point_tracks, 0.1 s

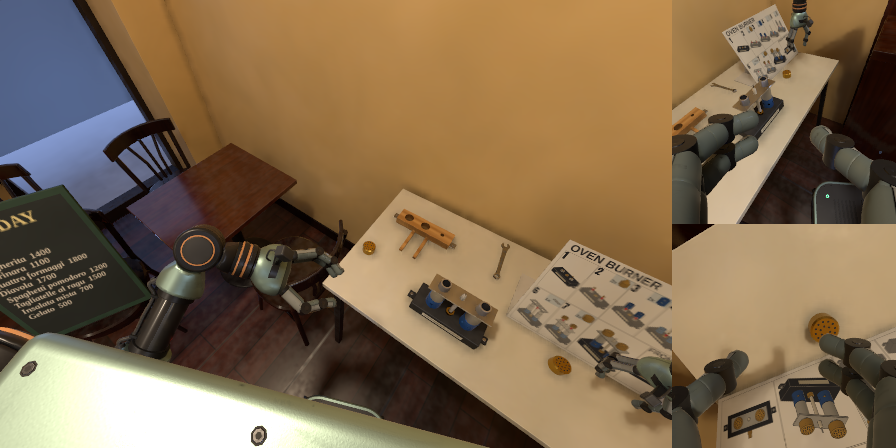R 655 373 627, 0 60 80, -50 -69 52, 57, tips 0 -38 146, 12 36 146, -12 36 146. L -10 116 516, 88 34 32, -14 85 -50, 42, tips 0 30 146, 12 -29 147, -12 -29 147. Base. Head 12 53. Camera 884, 0 -61 -80
0: (672.4, 378.5, 0.531)
1: (638.9, 403.3, 0.607)
2: (603.8, 369.5, 0.647)
3: (0.000, -0.038, 0.146)
4: (0.012, 0.036, 0.146)
5: (-0.012, 0.036, 0.146)
10: (268.7, 266.4, 0.477)
11: (327.3, 301.1, 0.500)
12: (332.4, 269.3, 0.531)
13: (0.000, 0.030, 0.146)
14: (0.012, -0.029, 0.147)
15: (-0.012, -0.029, 0.147)
base: (0.000, 0.000, 0.000)
head: (0.218, 0.925)

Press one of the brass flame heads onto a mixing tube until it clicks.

0: (669.2, 374.0, 0.536)
1: (636.9, 399.9, 0.611)
2: (601.8, 366.5, 0.652)
4: (0.012, 0.037, 0.146)
5: (-0.012, 0.037, 0.146)
10: (269.5, 262.5, 0.485)
11: (327.2, 297.1, 0.507)
12: (332.2, 266.0, 0.539)
13: (0.000, 0.030, 0.145)
base: (0.021, 0.004, 0.059)
